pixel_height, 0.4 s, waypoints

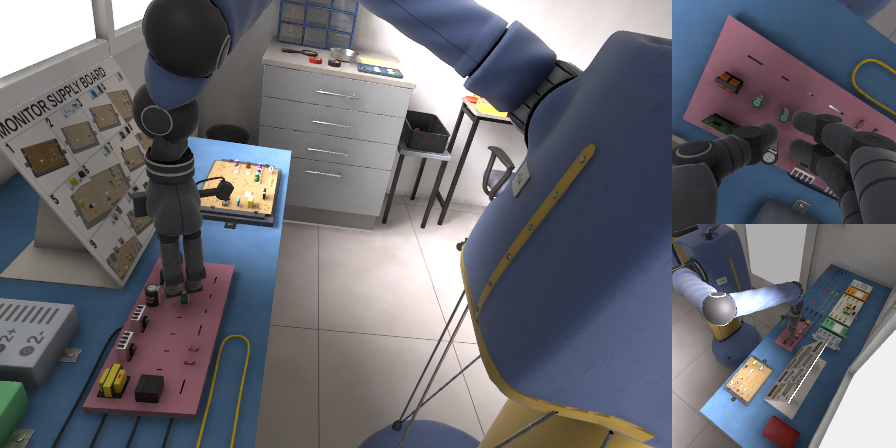R -170 461 508, 2 100 -1, 49 -2 -87, 12, tips 0 -17 176, 15 17 179, -15 16 178. Camera 531, 9 53 84, 99 -17 0

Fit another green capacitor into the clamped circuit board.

R178289042501500501499t500500500m500500500
